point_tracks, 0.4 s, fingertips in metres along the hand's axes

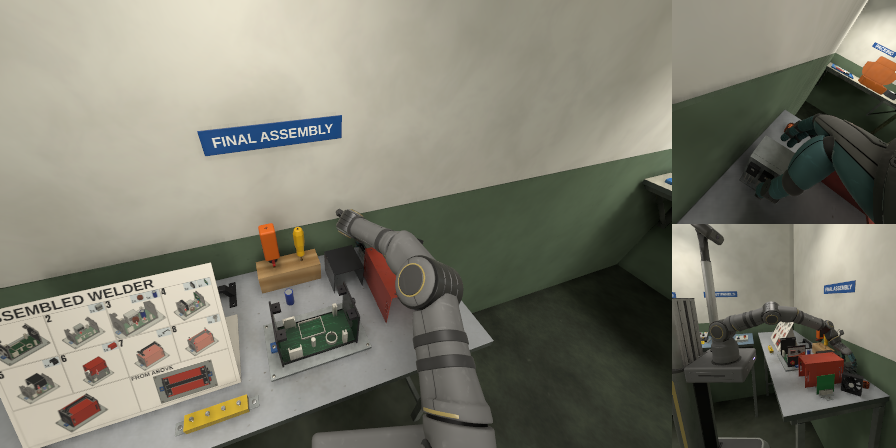R 108 60 935, -13 52 85, 93 -24 29, 63, tips 12 2 105, 18 77 106, 3 77 105. Base. Camera 713, 0 -77 -64
0: (376.1, 222.4, 0.834)
1: (355.8, 244.1, 0.923)
2: (377.8, 237.7, 0.947)
3 thumb: (0.012, 0.002, 0.105)
4 index: (0.018, 0.077, 0.106)
5 middle: (0.003, 0.077, 0.105)
base: (0.000, 0.000, 0.000)

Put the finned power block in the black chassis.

0: (375.3, 225.1, 0.843)
1: (355.4, 246.2, 0.933)
2: (377.1, 239.8, 0.957)
4 index: (0.018, 0.078, 0.106)
5 middle: (0.003, 0.078, 0.105)
